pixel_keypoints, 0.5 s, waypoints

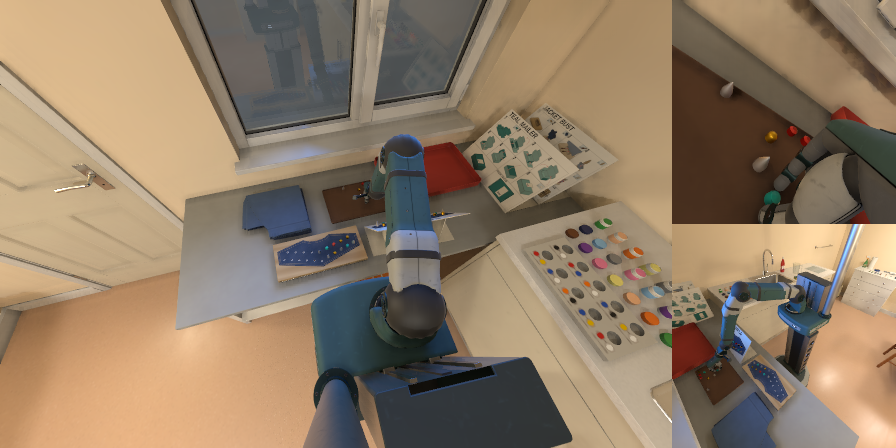R 153 -129 1135, 0 51 86, 4 -86 51, 9, tips 15 30 125, 15 64 126, 6 43 74. Base. Camera 933, 0 -51 -86

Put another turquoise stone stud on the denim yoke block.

R532437502529462505529459499t501507500i501492500m500500500 B500500500
